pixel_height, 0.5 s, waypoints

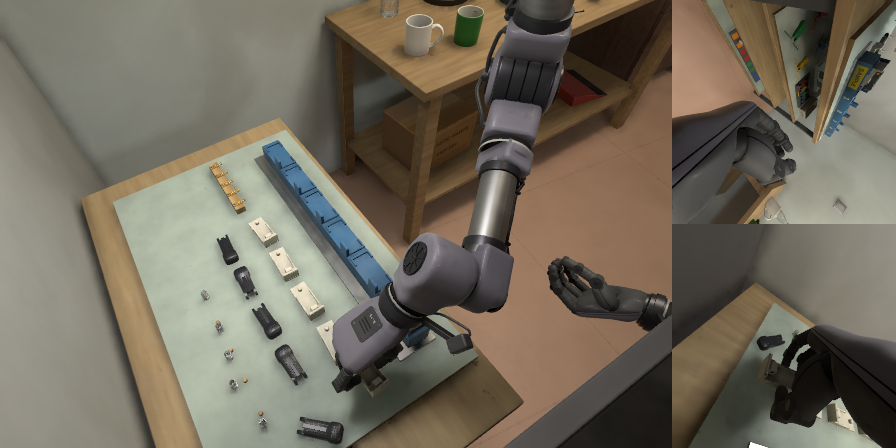R 11 644 222, 0 100 -1, -91 0 -41, 14, tips 15 26 108, 23 65 109, 5 44 69, -11 40 61, -27 37 55. L 370 666 411, -60 -40 69, 51 -86 -6, 10, tips 15 -34 124, 22 -59 125, 5 -59 125, -12 -60 122, -31 -61 110. Base. Camera 707, -4 78 62, 100 5 0

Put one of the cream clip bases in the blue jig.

R369291085498506500486t501507498i500492497m500500496r500501496l500501497 L561266041500500500499t500500500i500500499m500501499r500500500l500499500
